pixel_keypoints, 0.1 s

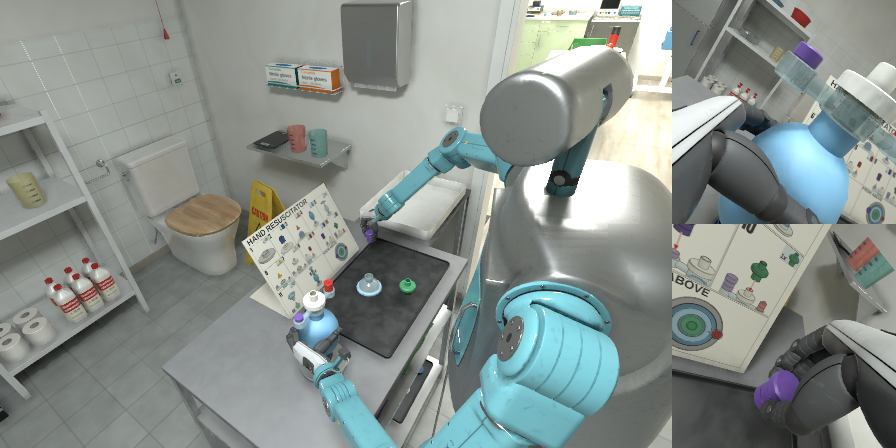R 132 43 1401, 7 82 58, -47 -48 74, 20, tips 16 30 124, 25 65 125, 6 65 125. L -52 276 980, 21 -42 88, 98 6 -20, 96, tips 16 13 123, 21 -97 125, 5 -101 125. Base. Camera 936, -7 -82 -57

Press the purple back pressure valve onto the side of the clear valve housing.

R526474464530517469525512461t503530488i497485495m499485494 L467705500499658501461651499t501467505i498526501m501516500 B500500500
